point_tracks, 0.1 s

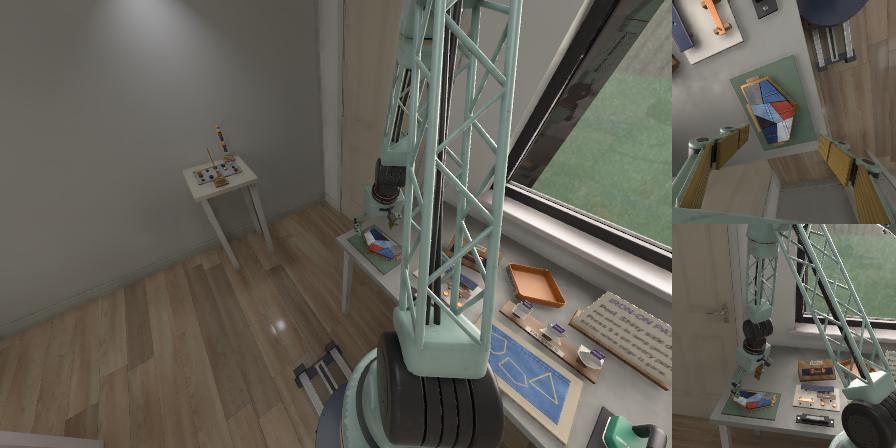R 166 17 952, 1 50 87, -98 16 -8, 130. Base. Camera 808, 0 -73 -68
0: (378.4, 211.8, 0.848)
1: (391.1, 224.1, 0.958)
2: (356.8, 229.9, 0.946)
base: (0.000, 0.000, 0.000)

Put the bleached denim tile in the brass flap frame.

0: (379.1, 215.0, 0.835)
1: (393.9, 225.1, 0.948)
2: (354.7, 231.9, 0.937)
